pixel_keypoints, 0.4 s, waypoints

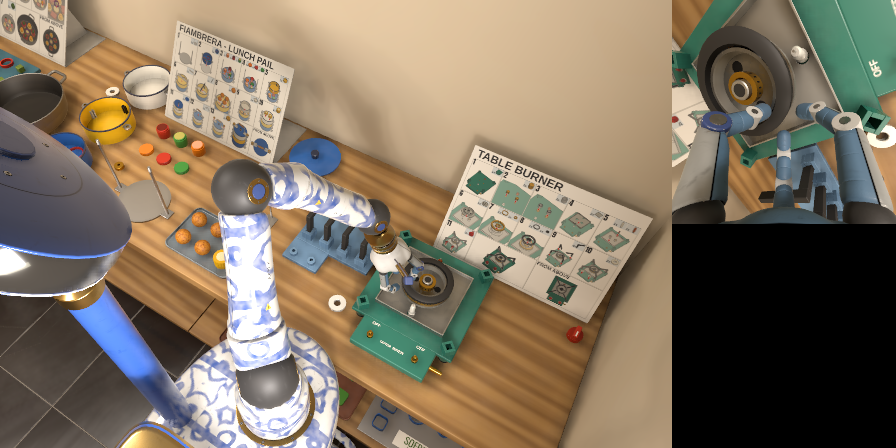R 155 127 1289, 32 56 76, -94 13 31, 33, tips 0 -25 146, 21 12 147, -21 12 147. Base. Camera 2079, 1 -58 -81

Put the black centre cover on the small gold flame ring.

R553523469575563472555566471t500500500i499500500m500500500 B500500500
